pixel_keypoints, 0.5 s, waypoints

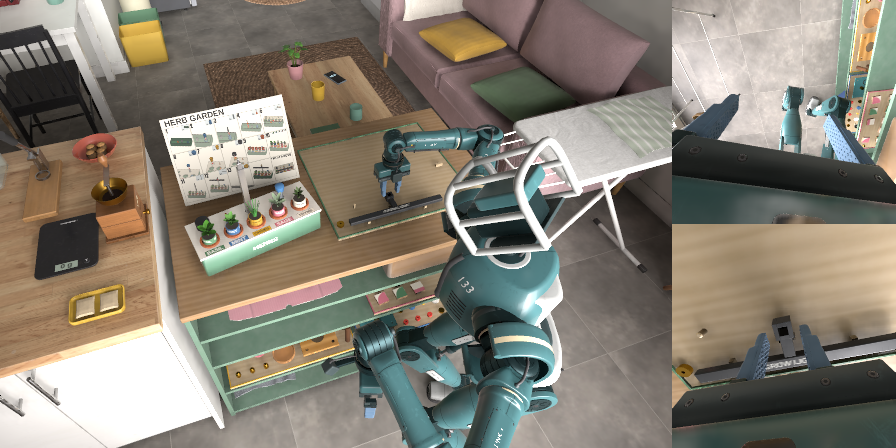R 185 -115 1591, 3 67 75, 94 -27 21, 40. L 72 354 1018, 2 67 75, 3 -75 66, 110. Base. Camera 1174, -2 -67 -75

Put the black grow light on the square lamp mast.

R554418514544460514560453514 B500500500
